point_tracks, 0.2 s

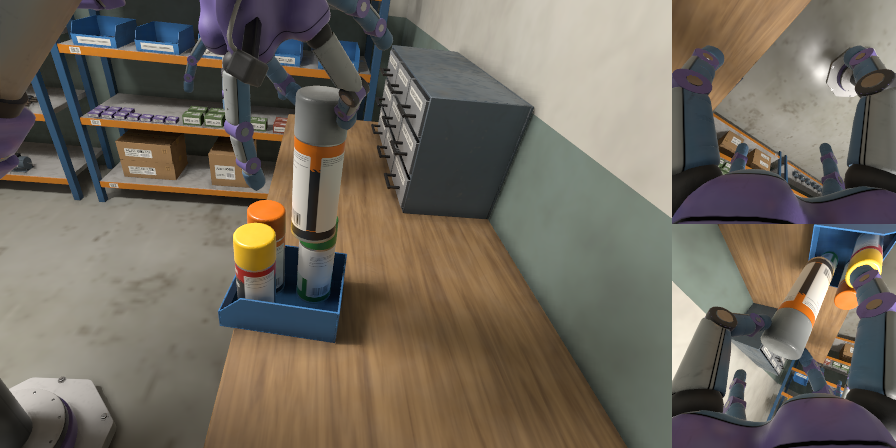R -18 -140 436, 34 45 82, -69 -48 55, 59, tips 0 -38 178, 116 0 177, 0 41 178, -116 0 177. L -241 -324 892, -10 81 58, 6 58 -81, 195, tips 0 110 179, 110 0 179, 0 -110 179, -110 0 179. Camera 1387, 10 -81 -58
0: (270.7, 9.9, 0.338)
1: (343.5, 114.9, 0.415)
2: (298.9, 94.7, 0.458)
3: (0.000, -0.038, 0.178)
4: (0.116, 0.000, 0.177)
5: (0.000, 0.041, 0.178)
6: (-0.116, 0.000, 0.177)
10: (231.9, 33.3, 0.822)
11: (227.4, 102.8, 0.805)
12: (241.4, 76.6, 0.979)
13: (0.000, 0.110, 0.179)
14: (0.110, 0.000, 0.179)
15: (0.000, -0.110, 0.179)
16: (-0.110, 0.000, 0.179)

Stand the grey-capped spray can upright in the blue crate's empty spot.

0: (270.1, 10.5, 0.337)
1: (338.8, 113.3, 0.418)
2: (302.6, 96.9, 0.454)
3: (0.000, -0.019, 0.170)
4: (0.117, 0.000, 0.176)
5: (-0.001, 0.013, 0.165)
6: (-0.117, 0.000, 0.176)
10: (231.9, 33.3, 0.822)
11: (227.3, 102.8, 0.805)
12: (241.3, 76.5, 0.979)
